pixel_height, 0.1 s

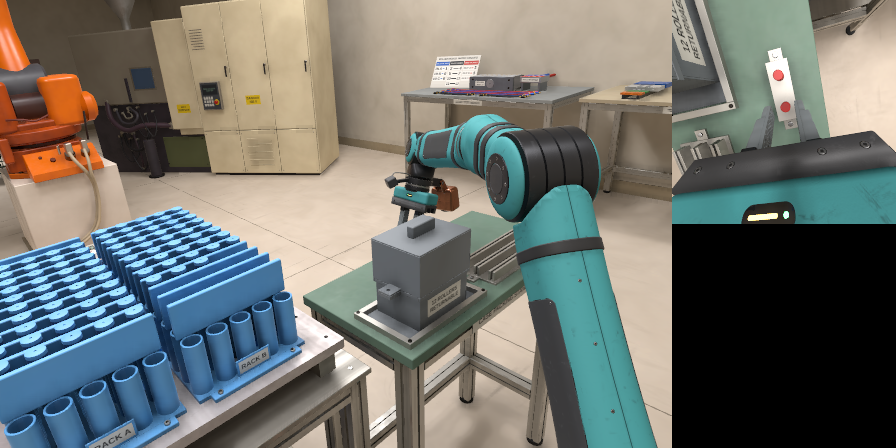R 145 496 1079, -26 94 -22, -65 0 76, 30. Camera 536, -3 38 92, 100 8 0

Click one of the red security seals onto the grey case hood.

R406242020
